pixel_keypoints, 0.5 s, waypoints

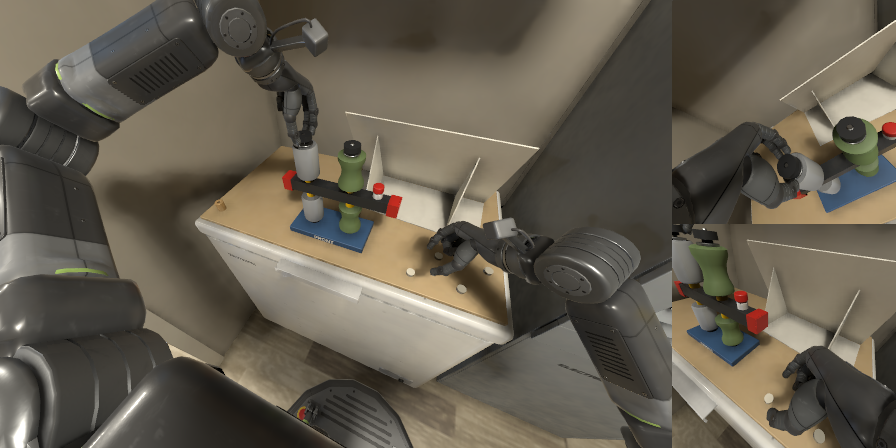R 206 70 470, -47 54 70, 15 -73 67, 32, tips 16 15 124, 15 79 125, 6 43 74, -10 40 66, -22 39 59. L -70 -189 470, 2 68 73, -36 69 -63, 38, tips 15 -21 124, 24 -73 126, 7 -74 126, -10 -41 60, -22 -40 54. Base. Head 23 44. Camera 1356, -2 -68 -74

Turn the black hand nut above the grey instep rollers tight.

R650503500599566495595531504t501500500i500500500m500500500r500500500l500500500 L458262500469374494465355507t500501500i500500500m500500500r500500504l500501506 B500500500
